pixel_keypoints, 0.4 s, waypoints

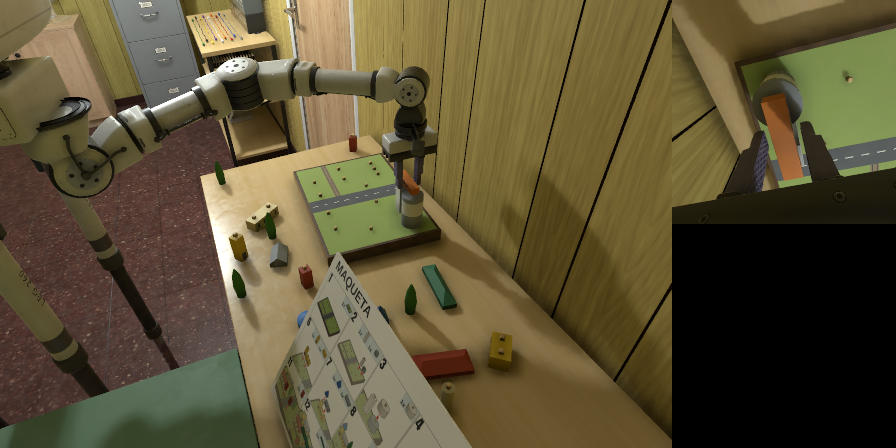R 168 -101 992, 7 78 63, -96 23 -17, 34. Base. Camera 686, -8 -78 -62

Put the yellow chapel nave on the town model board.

R576345455586416457565426455 B500500500
